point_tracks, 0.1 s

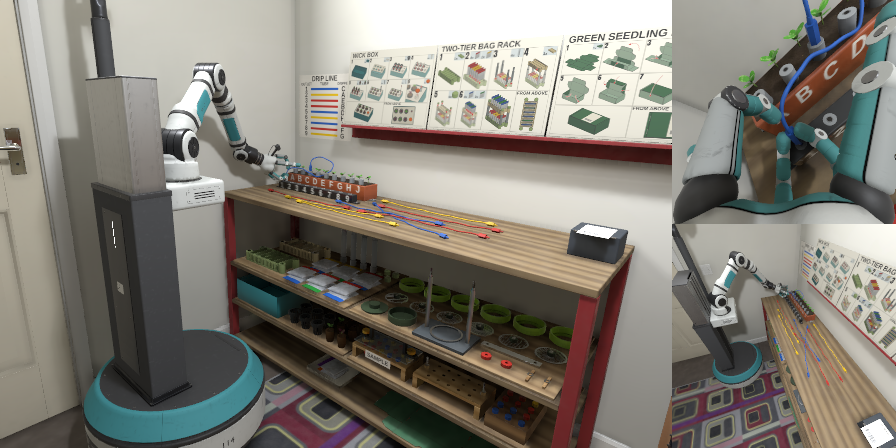R -231 -249 2060, 78 31 55, -35 94 -3, 23, tips 0 -19 132, 113 -37 129, 12 16 133, -12 15 133, -113 -37 129. Base. Camera 1173, 2 -96 -27
0: (265.4, 161.6, 1.994)
1: (288.6, 167.1, 2.061)
2: (285.4, 175.4, 2.059)
3: (0.000, -0.019, 0.132)
4: (0.113, -0.037, 0.129)
5: (0.012, 0.016, 0.133)
6: (-0.012, 0.015, 0.133)
7: (-0.113, -0.037, 0.129)
base: (0.000, 0.000, 0.000)

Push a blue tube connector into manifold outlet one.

0: (264.7, 161.3, 1.993)
1: (287.1, 169.2, 2.059)
2: (284.9, 174.4, 2.058)
3: (0.000, -0.019, 0.133)
5: (-0.010, 0.012, 0.119)
6: (0.010, 0.014, 0.122)
